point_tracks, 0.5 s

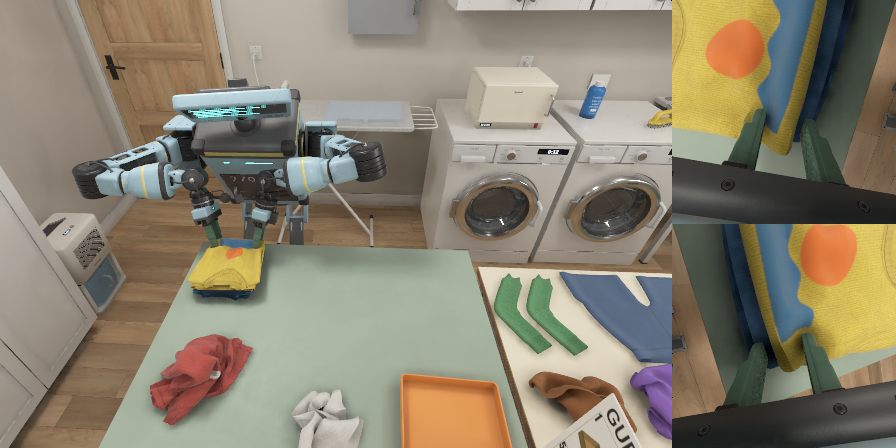R -387 55 1233, 24 94 26, -6 28 -96, 35. L -254 59 1226, -25 92 28, 7 -28 96, 35. Base. Camera 869, -1 -78 -62
0: (203.7, 204.9, 1.202)
1: (218.9, 237.2, 1.259)
2: (212.7, 242.7, 1.207)
10: (263.9, 206.6, 1.191)
11: (258.7, 238.7, 1.252)
12: (254.2, 244.1, 1.199)
base: (0.000, 0.000, 0.000)

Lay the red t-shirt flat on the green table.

0: (189.3, 192.3, 1.153)
1: (206.5, 224.6, 1.222)
2: (199.1, 231.8, 1.166)
10: (268.2, 194.3, 1.140)
11: (264.3, 226.4, 1.212)
12: (259.5, 233.8, 1.156)
